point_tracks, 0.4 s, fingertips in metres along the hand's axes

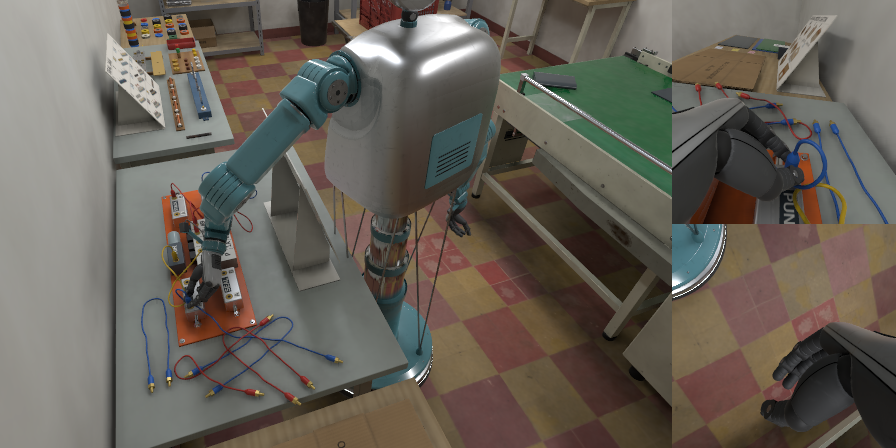R 504 35 1761, 59 79 18, -38 7 92, 25, tips 15 27 124, 21 67 125, 4 67 126. L -377 199 1159, -60 80 7, -62 -52 59, 0, tips 17 -36 123, 17 -57 125, 7 -44 63. Base. Camera 1795, 2 -75 -67
0: (447.1, 207.7, 1.739)
1: (467.4, 231.7, 1.740)
2: (460.0, 232.3, 1.781)
3 thumb: (0.015, 0.027, 0.124)
4 index: (0.021, 0.067, 0.125)
5 middle: (0.004, 0.067, 0.126)
10: (215.8, 263.5, 1.150)
11: (187.3, 297.9, 1.165)
12: (190.6, 302.7, 1.153)
13 thumb: (0.017, -0.036, 0.123)
14 index: (0.017, -0.057, 0.125)
15 middle: (0.007, -0.044, 0.063)
base: (0.000, 0.000, 0.000)

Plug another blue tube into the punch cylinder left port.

0: (446.9, 207.6, 1.738)
1: (467.3, 231.7, 1.739)
2: (459.8, 232.3, 1.781)
5 middle: (0.004, 0.067, 0.125)
10: (216.6, 265.5, 1.156)
11: (188.6, 299.8, 1.172)
12: (191.9, 304.6, 1.160)
13 thumb: (0.020, -0.069, 0.106)
14 index: (0.024, -0.022, 0.105)
15 middle: (0.007, -0.044, 0.064)
